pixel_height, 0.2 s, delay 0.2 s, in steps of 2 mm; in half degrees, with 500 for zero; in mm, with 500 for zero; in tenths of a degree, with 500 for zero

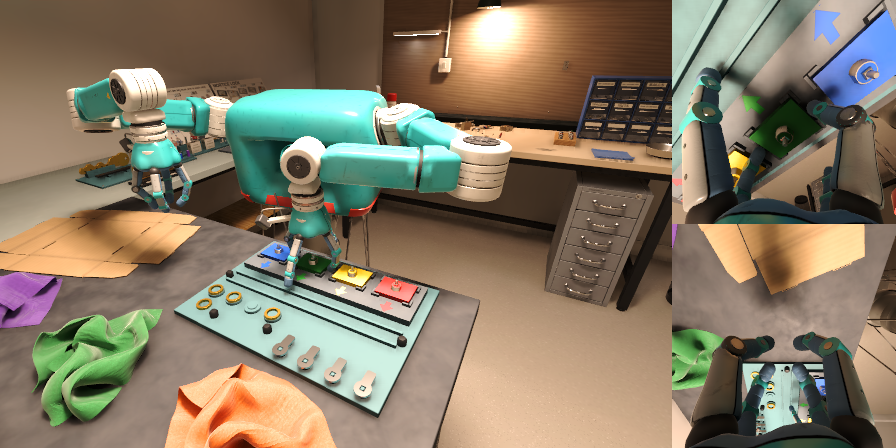R -350 269 640, -1 100 -1, 97 1 25, 33, tips 0 -23 123, 23 0 123, 0 23 123, -23 0 123. L -56 384 589, 1 100 4, -86 -1 51, 69, tips 0 41 123, 83 0 118, 0 -41 123, -83 0 119. Base. Camera 1221, -1 46 89, 100 3 0

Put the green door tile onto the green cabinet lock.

R166201476500500500501t500500500i500500500m500500500r500500500 L312255424500500500501t500500500i511500492m500499501r492500494
